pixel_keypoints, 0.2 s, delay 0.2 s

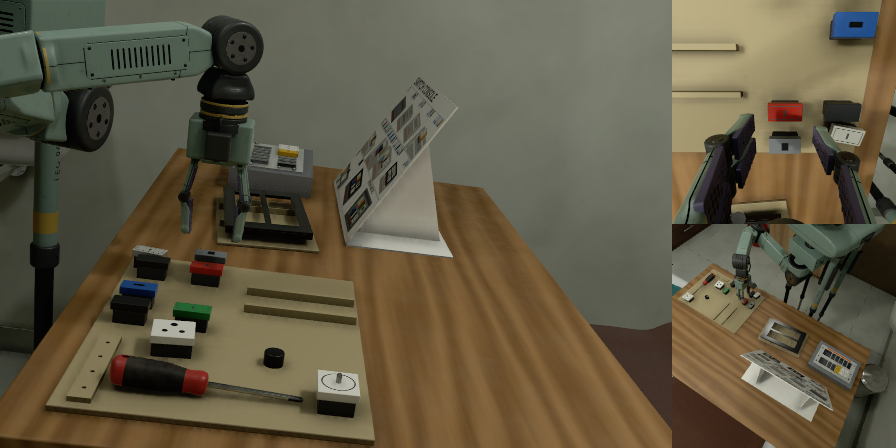R -171 -1 1148, -14 95 30, -99 -12 -7, 58. Base. Camera 454, 14 -95 -29

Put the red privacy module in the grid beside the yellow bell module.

R382396499402526498346516498 B500500500
